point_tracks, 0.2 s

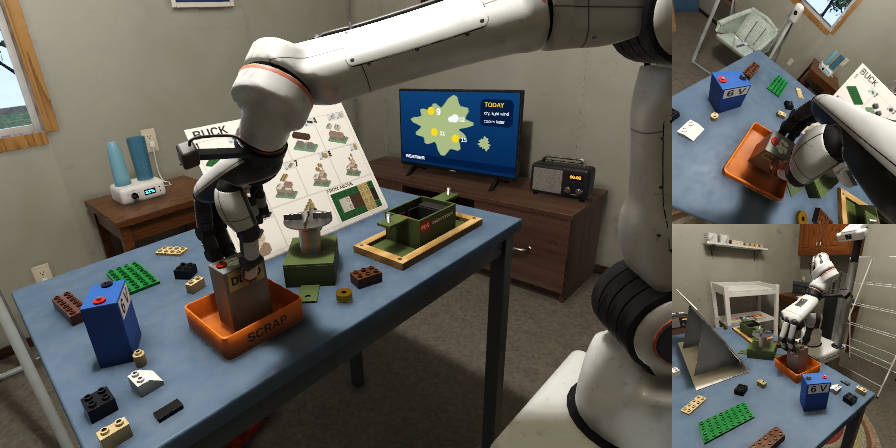R -149 61 670, 8 92 37, -68 -22 70, 41, tips 21 37 176, 33 99 178, 8 99 177, -14 60 80, -31 60 72. Base. Camera 398, -9 -92 -37
0: (222.1, 187.8, 0.625)
1: (247.2, 269.7, 0.649)
2: (226.1, 258.1, 0.692)
3: (0.021, 0.037, 0.176)
4: (0.033, 0.099, 0.178)
5: (0.008, 0.099, 0.177)
6: (-0.014, 0.060, 0.080)
7: (-0.031, 0.060, 0.072)
base: (0.000, 0.000, 0.000)

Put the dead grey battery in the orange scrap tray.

0: (222.2, 188.7, 0.626)
1: (244.4, 269.0, 0.655)
2: (228.6, 260.2, 0.687)
3: (0.024, 0.065, 0.167)
4: (0.032, 0.084, 0.174)
5: (0.008, 0.085, 0.173)
6: (-0.014, 0.060, 0.079)
7: (-0.030, 0.059, 0.072)
